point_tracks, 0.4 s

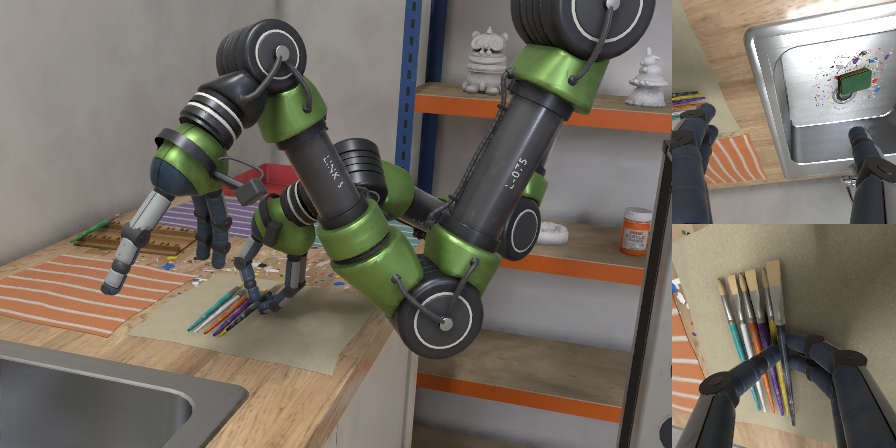R -104 103 1096, -30 86 40, 88 41 -23, 4, tips 0 -11 145, 12 10 147, -12 11 147. L -176 43 813, -29 90 33, -50 15 -85, 126, tips 0 75 145, 12 -74 147, -12 -74 147. Base. Camera 1330, 5 -96 -27
0: (284.2, 222.4, 1.048)
1: (253.6, 292.4, 1.099)
2: (268.3, 299.8, 1.094)
3: (0.000, -0.011, 0.145)
4: (0.012, 0.010, 0.147)
5: (-0.012, 0.011, 0.147)
10: (192.0, 157.4, 0.773)
11: (114.2, 279.0, 0.750)
12: (210.6, 251.4, 0.875)
13: (0.000, 0.075, 0.145)
14: (0.012, -0.074, 0.147)
15: (-0.012, -0.074, 0.147)
base: (0.000, 0.000, 0.000)

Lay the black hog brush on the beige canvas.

0: (284.2, 222.3, 1.048)
1: (252.4, 291.7, 1.099)
2: (269.3, 300.2, 1.093)
3: (0.000, -0.013, 0.146)
4: (0.012, 0.013, 0.147)
5: (-0.012, 0.013, 0.147)
10: (192.1, 157.5, 0.773)
11: (114.1, 279.0, 0.750)
12: (210.5, 251.5, 0.875)
